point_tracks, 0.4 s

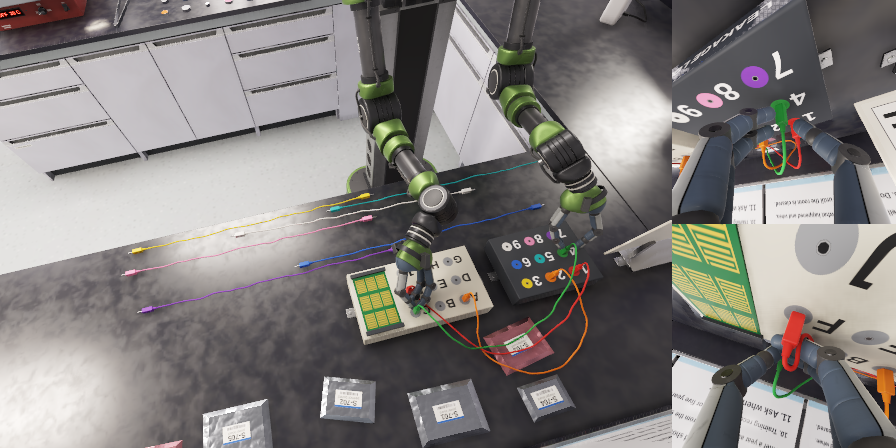R 183 185 864, 5 96 26, 88 -17 45, 0, tips 0 -6 144, 12 -5 142, -12 9 145. L 576 45 904, 2 89 45, 94 14 -33, 20, tips 0 19 145, 12 -18 146, -12 -18 146. Base. Camera 920, -6 -51 -86
0: (413.1, 253.4, 0.833)
1: (409.5, 302.6, 0.860)
2: (416.1, 300.3, 0.869)
3: (0.000, -0.006, 0.144)
4: (0.012, -0.005, 0.142)
5: (-0.012, 0.009, 0.145)
10: (582.4, 196.3, 0.850)
11: (578.0, 242.6, 0.898)
12: (559.6, 240.1, 0.911)
13: (0.000, 0.019, 0.145)
14: (0.012, -0.018, 0.146)
15: (-0.012, -0.018, 0.146)
base: (0.000, 0.000, 0.000)

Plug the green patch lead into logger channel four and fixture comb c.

0: (413.3, 253.7, 0.833)
1: (406.3, 303.8, 0.856)
2: (419.3, 299.4, 0.874)
3: (0.000, -0.020, 0.146)
4: (0.012, 0.020, 0.147)
5: (-0.012, 0.019, 0.147)
10: (582.4, 196.6, 0.850)
11: (577.9, 242.8, 0.898)
12: (559.6, 240.3, 0.910)
13: (0.000, 0.018, 0.144)
14: (0.012, -0.017, 0.146)
15: (-0.012, -0.018, 0.147)
